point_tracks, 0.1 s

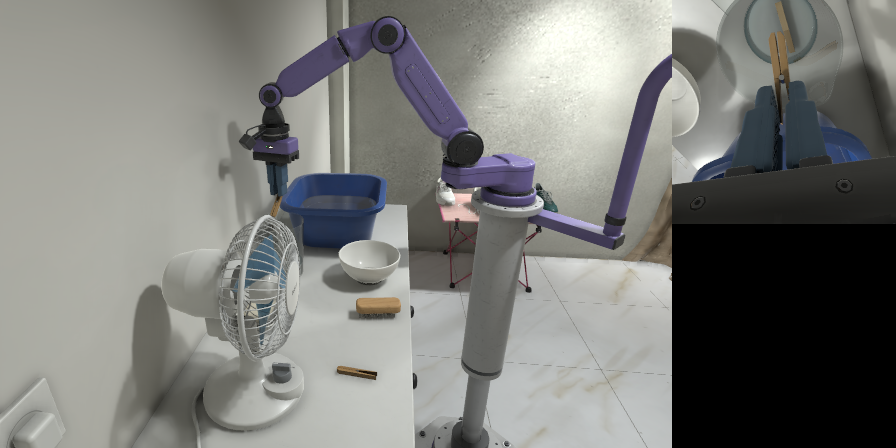R -136 -82 1012, 2 91 41, -92 -14 36, 10. Camera 557, -2 -91 -41
0: (273.9, 138.0, 0.963)
1: (283.3, 189.0, 1.007)
2: (272.1, 187.6, 1.018)

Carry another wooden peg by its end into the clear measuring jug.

0: (275.8, 148.2, 0.972)
1: (284.9, 198.3, 1.015)
2: (274.2, 196.8, 1.026)
